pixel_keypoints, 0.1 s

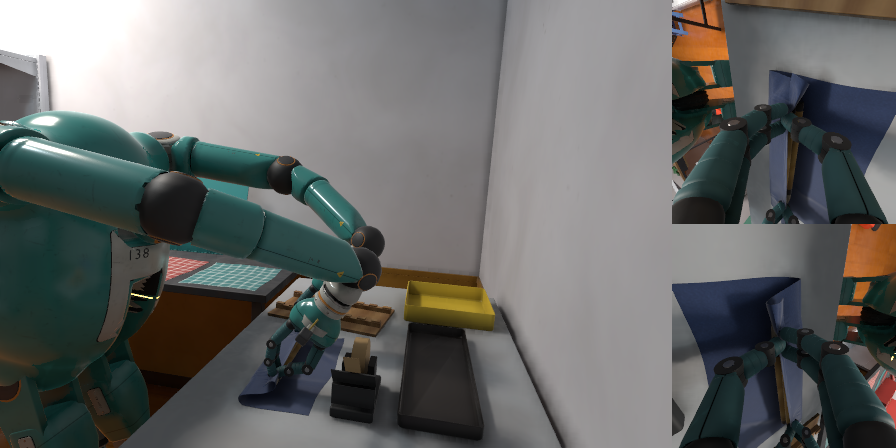R -101 253 763, -59 76 25, -78 -62 6, 0, tips 0 -7 145, 12 4 146, -12 4 146. L -72 222 948, -58 78 24, 79 61 -6, 0, tips 0 5 145, 12 -4 147, -12 -4 147. Base. Camera 420, 5 -99 -17

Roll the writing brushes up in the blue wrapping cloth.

R484645500450723499439710500t500521489i500483491m500484491 L500593501472657502465649502t500479488i500516492m500518491 B500500500
